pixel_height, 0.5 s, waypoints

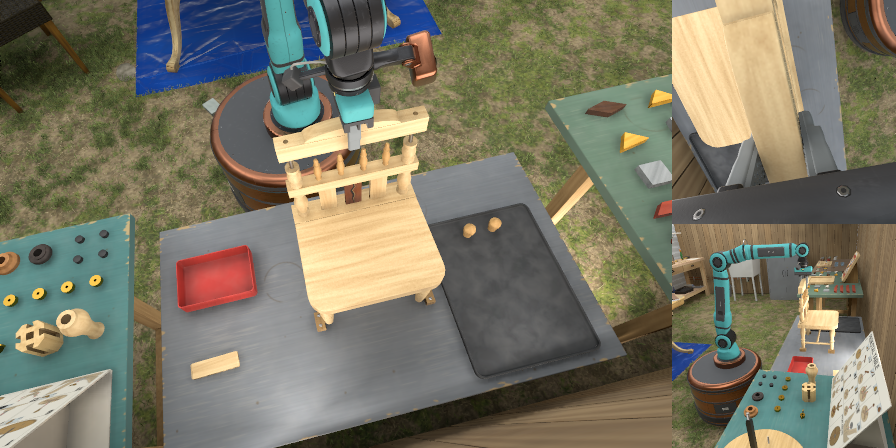R -4 544 461, 0 100 0, -23 0 97, 28. Base. Camera 970, -5 88 46, 100 6 0

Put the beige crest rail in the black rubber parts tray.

R350127446500500500472 B500500500
